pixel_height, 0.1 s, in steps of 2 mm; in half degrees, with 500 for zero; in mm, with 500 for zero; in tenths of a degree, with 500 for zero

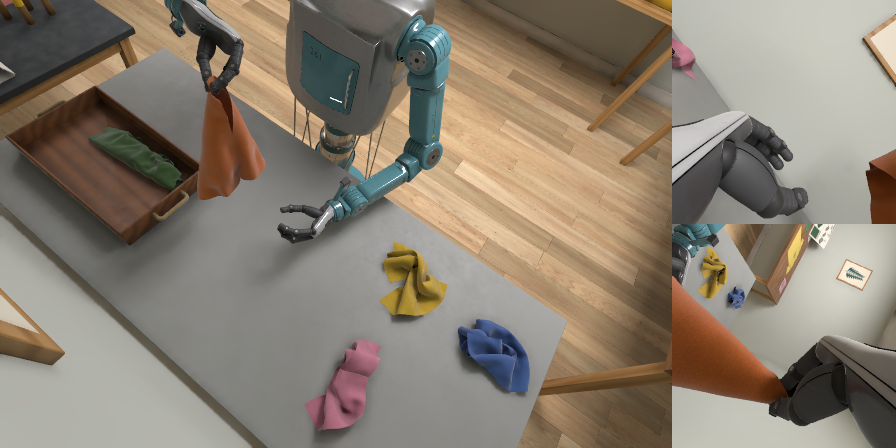R -154 464 511, -3 34 -94, 100 0 -3, 0, tips 12 38 125, 20 46 124, 4 47 125. L -35 844 465, -99 -17 3, 3 0 100, 35, tips 15 -22 124, 21 -72 125, 4 -72 125. Base. Camera 1792, 10 87 48, 99 -12 0

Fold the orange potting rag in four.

R215084664500499500501t505516495i499493496m501496497 L283218474500502500500t500500500i500500500m500500500 B500500500
